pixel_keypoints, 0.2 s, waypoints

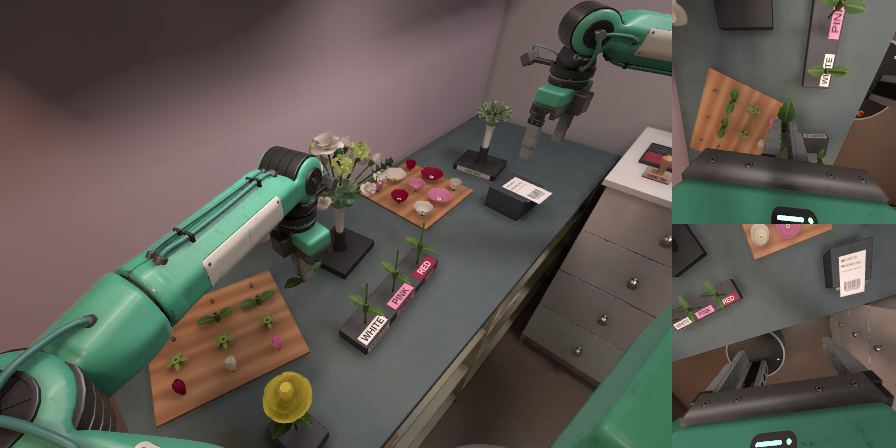R 419 -162 706, 3 76 65, 80 -41 43, 110. L -59 86 636, 4 75 66, 70 45 -55, 10. Base. Camera 687, -3 -76 -65

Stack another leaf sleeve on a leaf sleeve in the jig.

R728290500686395500721366500 L497485486505567490495557486 B500500500
